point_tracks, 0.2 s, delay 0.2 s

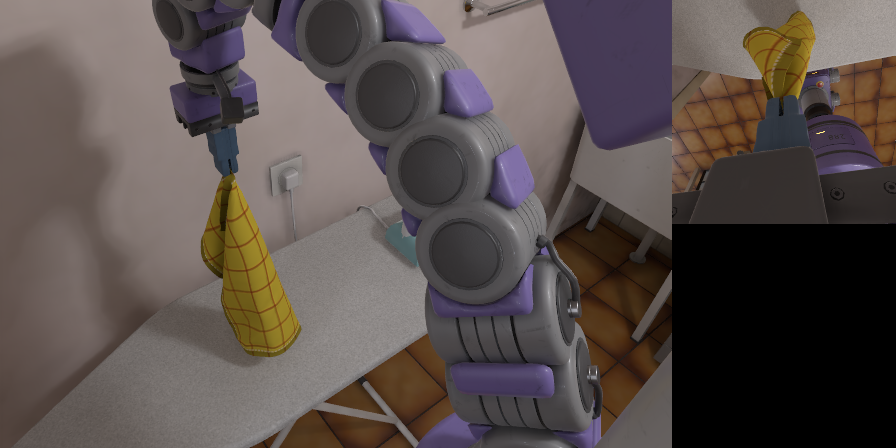R -154 -85 729, -1 73 69, 81 -39 43, 2. Base. Camera 1782, 1 -73 -68
0: (212.0, 83.9, 0.647)
1: (217.8, 164.7, 0.724)
2: (231.9, 159.3, 0.734)
base: (0.000, 0.000, 0.000)

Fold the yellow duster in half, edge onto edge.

0: (135.2, 117.5, 0.630)
1: (149.2, 196.4, 0.708)
2: (164.6, 190.6, 0.717)
